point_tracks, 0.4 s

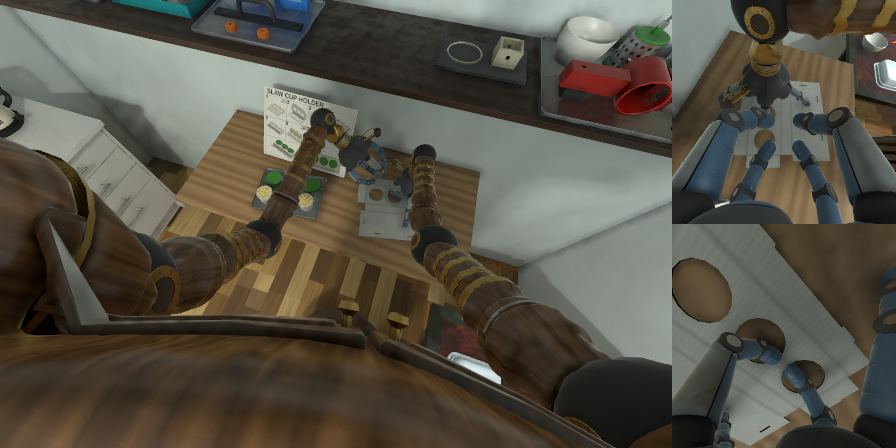R 309 -120 1162, 0 42 91, 99 10 -4, 13, tips 0 -18 164, 146 0 158, 0 15 164, -146 0 158. L 155 -193 967, 69 46 56, 42 37 -83, 43, tips 0 32 179, 32 0 179, 0 -31 178, -32 0 179. Camera 1851, 0 -43 -90
0: (410.5, 181.3, 1.053)
1: (399.7, 196.1, 1.163)
2: (406.9, 196.8, 1.161)
3: (0.000, -0.018, 0.164)
4: (0.146, 0.000, 0.158)
5: (0.000, 0.015, 0.164)
6: (-0.146, 0.000, 0.158)
10: (355.4, 152.4, 0.900)
11: (380.9, 173.5, 0.941)
12: (371.5, 170.1, 0.993)
13: (0.000, 0.032, 0.179)
14: (0.032, 0.000, 0.179)
15: (0.000, -0.031, 0.178)
16: (-0.032, 0.000, 0.179)

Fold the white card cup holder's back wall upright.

0: (411.5, 180.0, 1.037)
1: (402.1, 194.7, 1.147)
2: (406.6, 195.2, 1.146)
3: (0.000, -0.009, 0.156)
4: (0.138, 0.000, 0.164)
5: (0.000, 0.000, 0.151)
6: (-0.138, 0.000, 0.164)
10: (355.5, 152.3, 0.900)
11: (380.9, 173.5, 0.941)
12: (371.5, 170.1, 0.994)
14: (0.032, 0.000, 0.178)
16: (-0.031, 0.000, 0.178)
